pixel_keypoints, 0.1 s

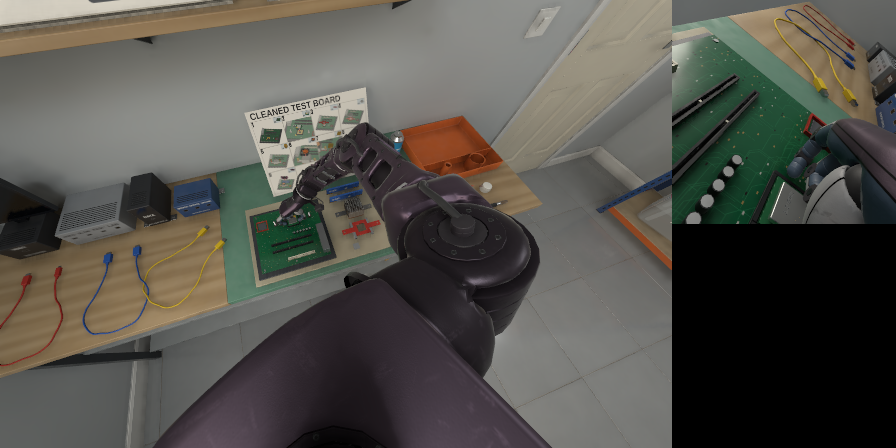R -154 -4 798, 0 56 83, -95 24 -17, 25, tips 12 14 90, 14 65 92, 5 38 54, -8 35 48, -18 35 43. Base. Head -42 62. Camera 728, 0 -47 -88

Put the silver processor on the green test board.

R451465502464495503449500500t500496500i500500500m500500500r500499501l500500500 B500500500
